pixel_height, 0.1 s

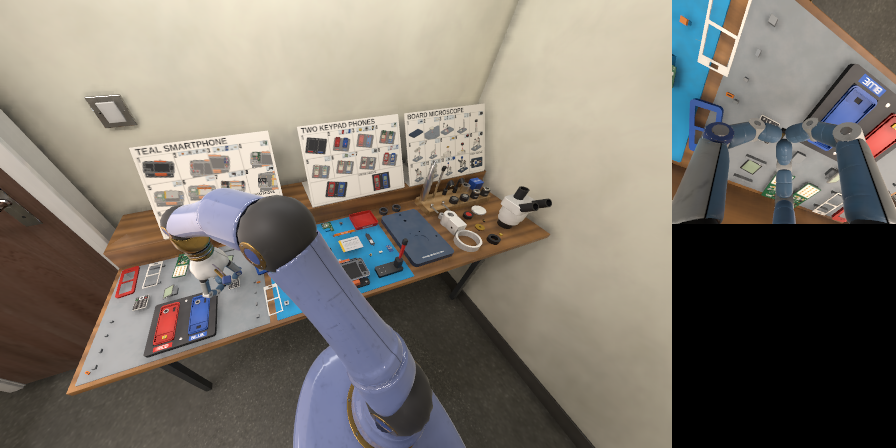R -328 581 351, 1 100 0, -93 1 -35, 7, tips 0 -12 132, 10 5 132, -10 6 132. Base. Camera 648, 0 69 72, 100 0 0

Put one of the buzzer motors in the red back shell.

R204289063501501501493t500502499i497498498m502499498 B500500500
